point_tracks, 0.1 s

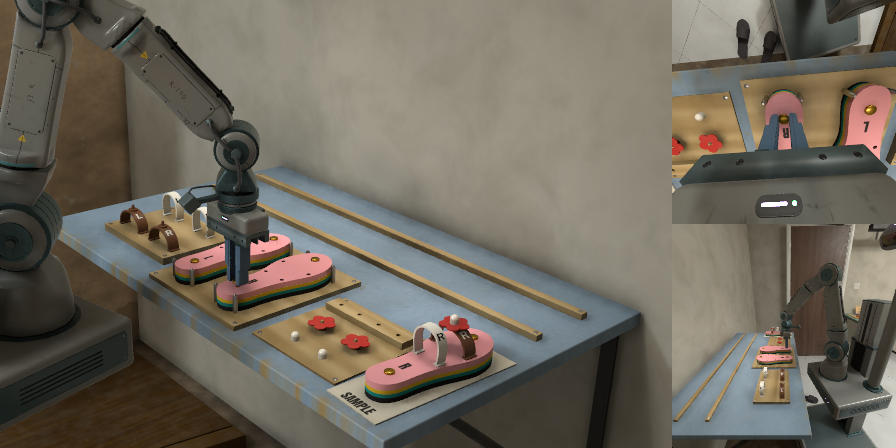R -163 85 1571, -3 93 37, -66 -30 69, 14. Base. Camera 719, 3 -93 -37
0: (236.3, 206.3, 1.527)
1: (242.7, 277.7, 1.559)
2: (230.7, 270.8, 1.583)
base: (0.000, 0.000, 0.000)

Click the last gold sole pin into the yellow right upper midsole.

0: (236.4, 210.4, 1.530)
1: (240.3, 280.2, 1.566)
2: (233.1, 276.0, 1.581)
